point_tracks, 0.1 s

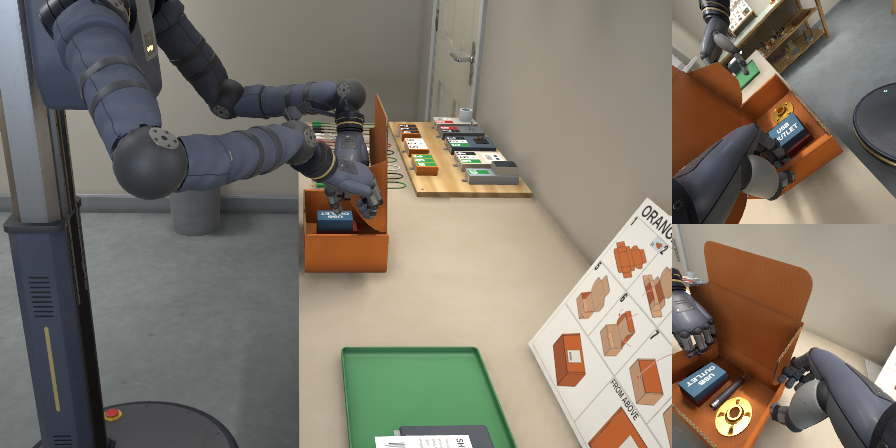R 26 -34 1396, -1 67 75, 97 -19 18, 29, tips 15 25 124, 21 69 126, 4 69 125, -13 70 121, -27 72 109. L 13 -66 1653, -2 90 44, -1 -44 90, 3, tips 16 -37 124, 20 -55 125, 4 -54 124, -13 -54 121, -28 -53 109. Base. Camera 1505, 3 -92 -40
0: (350.8, 158.0, 1.307)
1: (336.3, 207.2, 1.392)
2: (361.6, 202.4, 1.401)
3: (0.015, 0.025, 0.124)
4: (0.021, 0.069, 0.126)
5: (0.004, 0.069, 0.125)
6: (-0.013, 0.070, 0.121)
7: (-0.027, 0.072, 0.109)
10: (342.3, 142.1, 1.600)
11: (341.0, 191.1, 1.664)
12: (341.2, 195.3, 1.643)
13: (0.016, -0.037, 0.124)
14: (0.020, -0.055, 0.125)
15: (0.004, -0.054, 0.124)
16: (-0.013, -0.054, 0.121)
17: (-0.028, -0.053, 0.109)
base: (0.000, 0.000, 0.000)

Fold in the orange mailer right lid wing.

0: (346.5, 152.7, 1.332)
1: (339.7, 201.8, 1.419)
2: (365.2, 197.4, 1.420)
3: (0.015, 0.024, 0.124)
4: (0.021, 0.069, 0.125)
5: (0.004, 0.068, 0.125)
10: (342.7, 147.0, 1.605)
11: (340.8, 195.9, 1.667)
12: (341.0, 199.7, 1.649)
13: (0.021, -0.078, 0.099)
14: (0.020, -0.032, 0.113)
15: (0.005, -0.043, 0.119)
16: (-0.012, -0.048, 0.119)
17: (-0.028, -0.054, 0.109)
